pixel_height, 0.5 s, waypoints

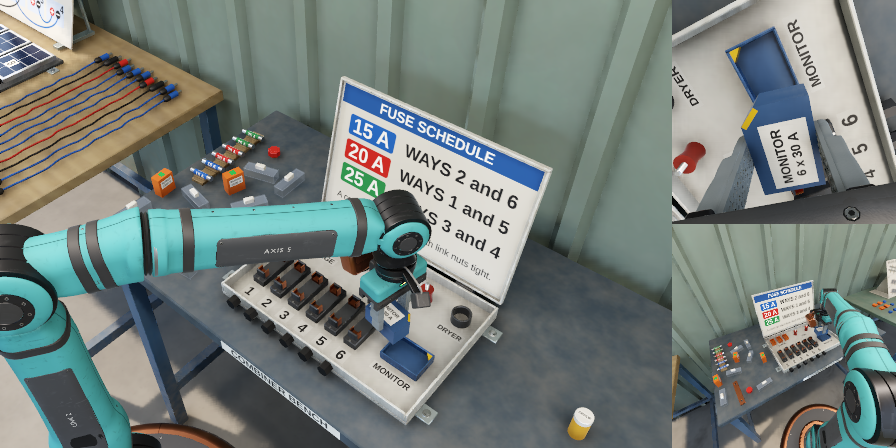R 85 930 721, -1 100 0, -78 0 -62, 49. Camera 1032, -1 70 71, 100 1 0

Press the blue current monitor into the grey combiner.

R409339062499478500490
